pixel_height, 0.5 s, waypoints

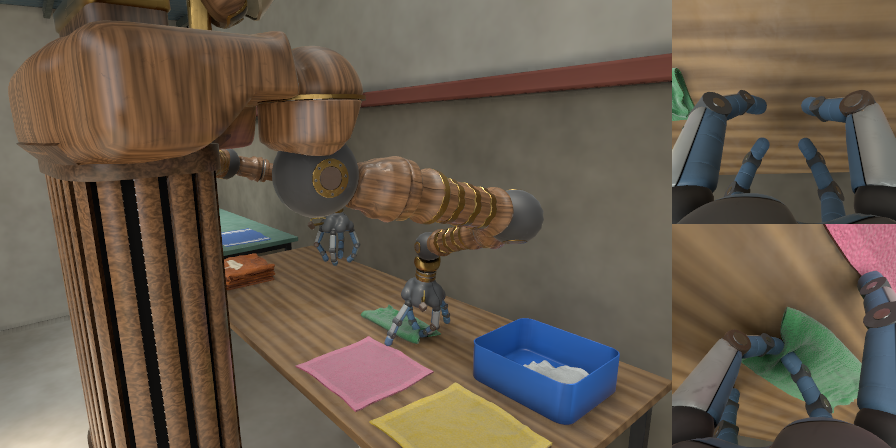R 234 631 1275, -8 99 12, -54 -14 83, 2, tips 0 -14 175, 122 0 174, 0 8 171, -121 0 174. L -12 500 1647, 0 100 0, -98 0 22, 70, tips 0 45 179, 45 0 179, 0 -45 179, -45 0 179. Base. Camera 649, -1 22 98, 100 4 0

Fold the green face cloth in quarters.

R417329017504500503498t500515493i494500503m500484491r505500503 L337257149500500500501t500500500i500500500m500500500r500500500 B500500500
